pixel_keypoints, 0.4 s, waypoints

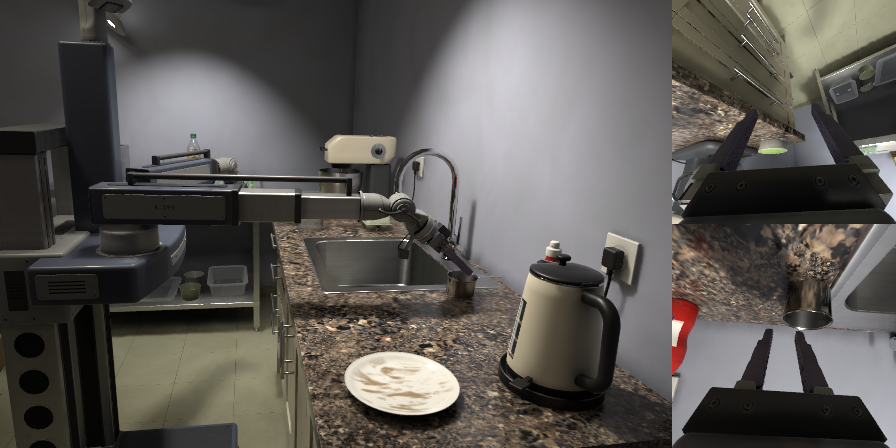R 330 113 1260, 72 64 26, -13 -24 96, 32. L -372 -59 2017, 16 67 72, -94 -11 31, 80. Camera 1396, 3 -97 -24

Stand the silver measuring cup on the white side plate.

R610532508634593510627582509 L400446500
